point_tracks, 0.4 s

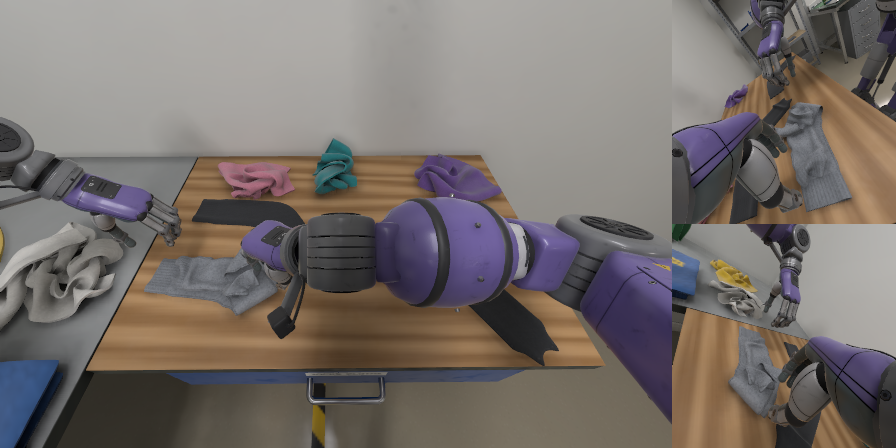R -110 81 445, -14 55 83, -76 -59 26, 35, tips 15 22 125, 21 71 125, 4 71 125, -13 72 121. L -347 30 497, 0 64 77, -99 8 -6, 57, tips 15 -11 125, 21 -82 125, 4 -83 125, -13 -83 121. Base. Head 0 50. Camera 1302, 0 -64 -77
0: (262.4, 235.0, 0.346)
1: (280.4, 282.3, 0.438)
2: (257.6, 261.3, 0.453)
3: (0.015, 0.022, 0.125)
4: (0.021, 0.071, 0.125)
5: (0.004, 0.071, 0.125)
6: (-0.013, 0.072, 0.121)
10: (106.5, 192.0, 0.405)
11: (127.2, 240.9, 0.495)
12: (170.1, 237.5, 0.500)
13: (0.015, -0.011, 0.125)
14: (0.021, -0.082, 0.125)
15: (0.004, -0.083, 0.125)
16: (-0.013, -0.083, 0.121)
base: (0.000, 0.000, 0.000)
head: (-0.001, 0.871)

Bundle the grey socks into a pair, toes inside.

0: (265.6, 237.4, 0.344)
1: (282.5, 284.2, 0.436)
2: (259.8, 262.5, 0.451)
10: (120.7, 189.4, 0.409)
11: (140.5, 238.2, 0.499)
12: (179.4, 235.2, 0.504)
13: (0.015, -0.014, 0.124)
14: (0.021, -0.080, 0.125)
15: (0.004, -0.082, 0.125)
16: (-0.013, -0.081, 0.121)
head: (-0.002, 0.868)
